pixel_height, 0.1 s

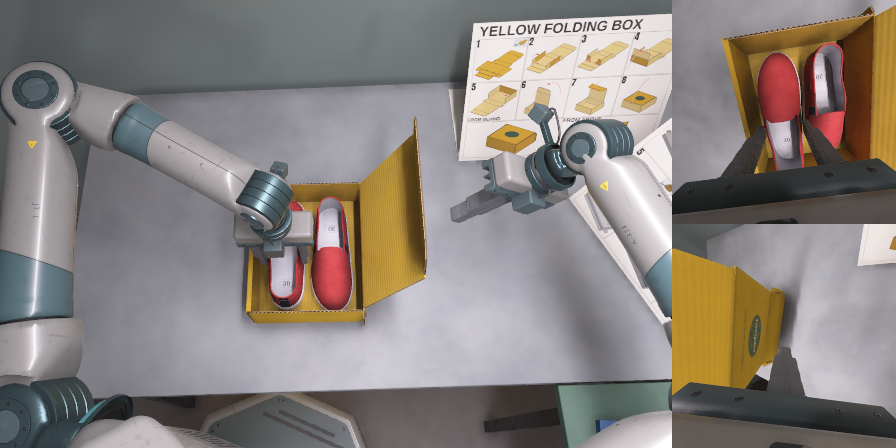R 186 852 365, -54 84 0, 84 54 1, 0. L -126 990 338, 0 100 0, 100 0 1, 68. Base. Camera 1080, -3 93 38, 100 3 0

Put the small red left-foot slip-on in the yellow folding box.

R459213228500500500501 L284259067500500500490 B500500500
